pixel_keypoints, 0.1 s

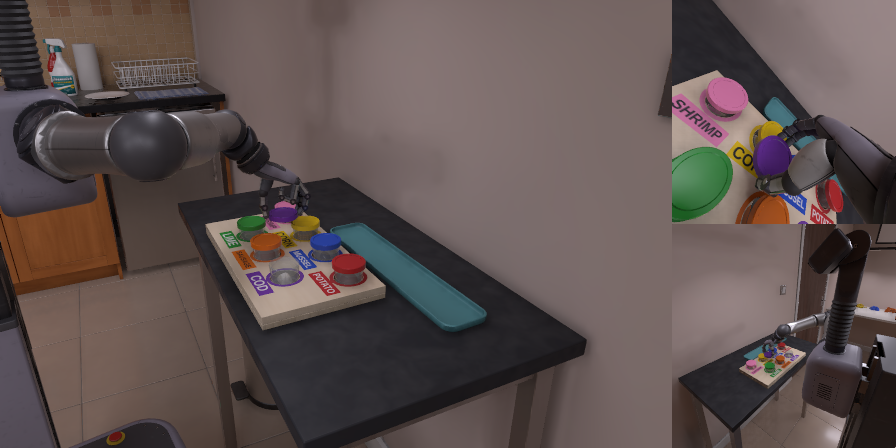R -105 -26 1043, 1 92 40, 94 -14 30, 53, tips 13 5 104, 21 70 105, 5 71 105, -8 35 48. Base. Camera 1336, -2 -92 -40

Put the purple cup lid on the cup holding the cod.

R447408436436504440466497437t500511500i499494500m500495500r500500500 B500500500
